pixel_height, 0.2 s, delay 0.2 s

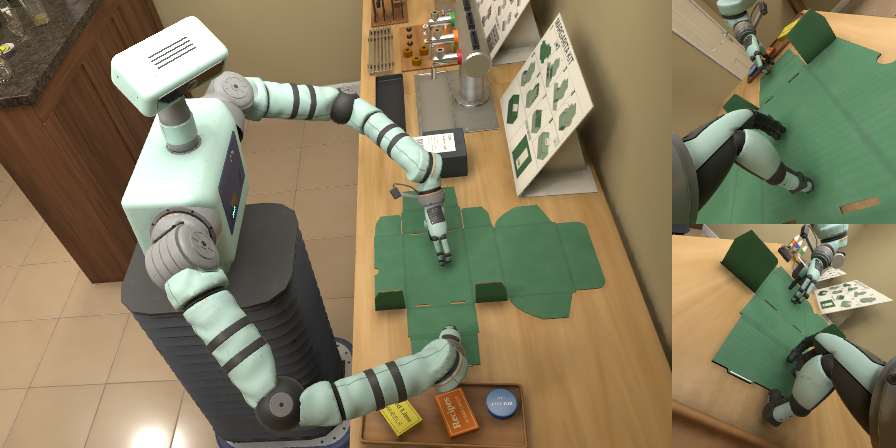R 38 1115 671, 3 99 10, 30 -11 95, 28, tips 12 11 90, 13 67 91, 5 37 62. L 48 1102 959, 1 100 0, -21 0 98, 69, tips 13 1 105, 18 -82 105, 4 -80 105. Base. Camera 1116, -13 71 70, 98 18 0

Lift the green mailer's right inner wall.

R449352008508499498501t500500500i500500500m500500500 L437249004500500501504t500502499i500500500m500498501 B500500500
